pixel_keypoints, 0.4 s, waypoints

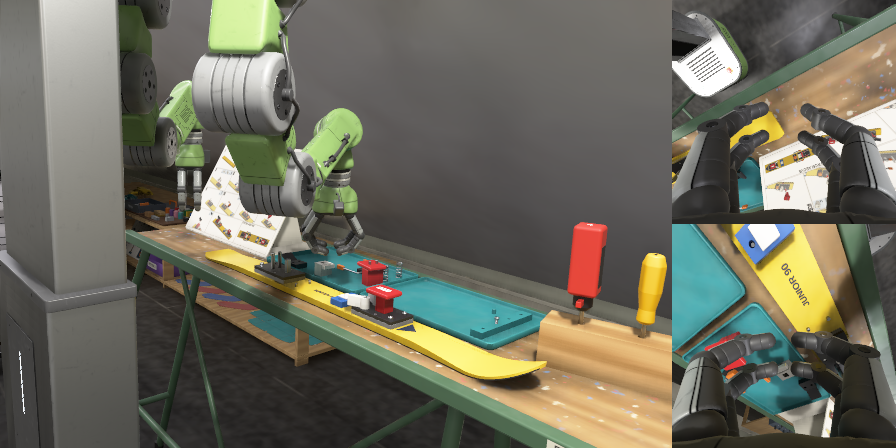R -10 59 1222, -6 94 34, -99 -1 -14, 15, tips 18 -16 131, 18 15 131, -18 15 131, -18 -15 131. L -363 -51 1466, -4 98 20, -20 -21 96, 35, tips 18 26 146, 18 -25 146, -18 -26 146, -18 25 146. Base. Camera 1249, 4 -98 -20

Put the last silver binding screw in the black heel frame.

R560472440569561435548558446t500500500i500500500m500500500r500500500 L354396500355465502354471497t500500500i500500500m500500500r500500500 B500500500
